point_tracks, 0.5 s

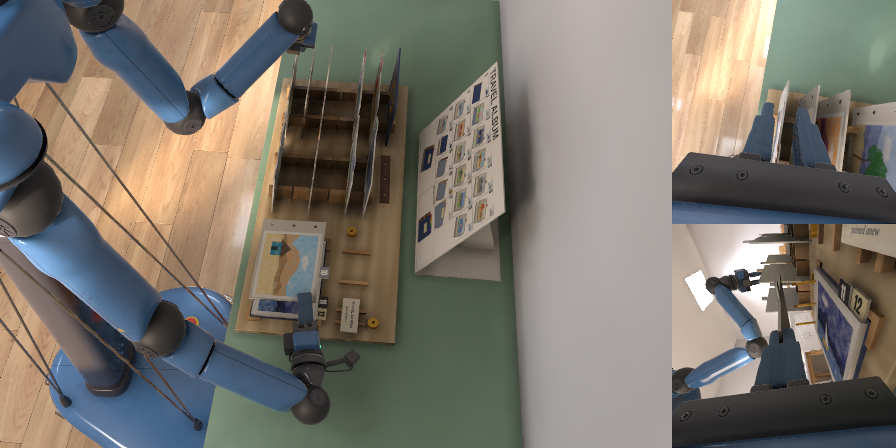R -64 157 1481, -7 -82 57, 5 57 82, 2. L -97 -439 1756, -5 2 100, 99 14 5, 24. Base. Camera 1399, 0 -57 -82
0: (306.9, 352.8, 1.413)
1: (303.5, 296.5, 1.472)
2: (304.4, 301.6, 1.490)
10: (294.8, 28.9, 1.636)
11: (304.1, 44.6, 1.757)
12: (286.2, 41.8, 1.755)
base: (0.000, 0.000, 0.000)

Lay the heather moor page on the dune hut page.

0: (306.6, 355.9, 1.423)
1: (303.1, 300.0, 1.483)
2: (303.5, 304.5, 1.499)
10: (294.7, 28.9, 1.636)
11: (304.0, 44.5, 1.757)
12: (286.1, 41.7, 1.755)
